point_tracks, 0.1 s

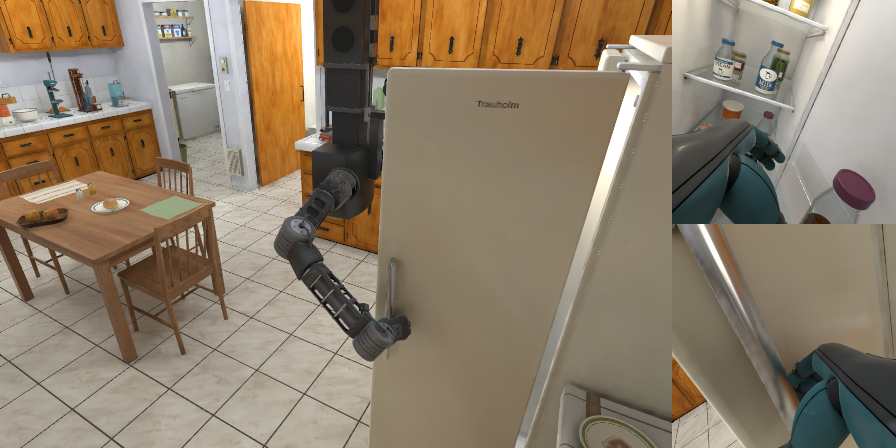R 150 291 1173, -19 18 97, 97 -11 21, 51, tips 16 10 124, 22 75 126, 4 77 126, -12 81 122. L 406 65 1260, -16 90 -41, -98 -8 20, 89, tips 15 5 125, 21 -99 125, 4 -99 125, -12 -99 122. Base. Camera 1824, 0 -89 -45
0: (399.7, 324.4, 1.057)
1: (374.2, 323.5, 1.165)
2: (396.9, 319.5, 1.180)
3: (0.016, 0.010, 0.124)
4: (0.022, 0.075, 0.126)
5: (0.004, 0.077, 0.126)
6: (-0.012, 0.081, 0.122)
10: (463.9, 210.1, 1.310)
11: (445.2, 241.9, 1.271)
12: (480.9, 245.1, 1.250)
13: (0.015, 0.005, 0.125)
14: (0.021, -0.099, 0.125)
15: (0.004, -0.099, 0.125)
16: (-0.012, -0.099, 0.122)
base: (0.000, 0.000, 0.000)

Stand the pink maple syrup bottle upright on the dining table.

0: (399.7, 323.6, 1.057)
1: (373.1, 323.0, 1.165)
2: (398.0, 318.6, 1.181)
3: (0.014, 0.010, 0.124)
4: (0.021, 0.083, 0.126)
5: (0.004, 0.083, 0.125)
6: (-0.012, 0.083, 0.122)
10: (462.2, 213.8, 1.301)
11: (443.5, 245.9, 1.261)
12: (479.4, 249.3, 1.241)
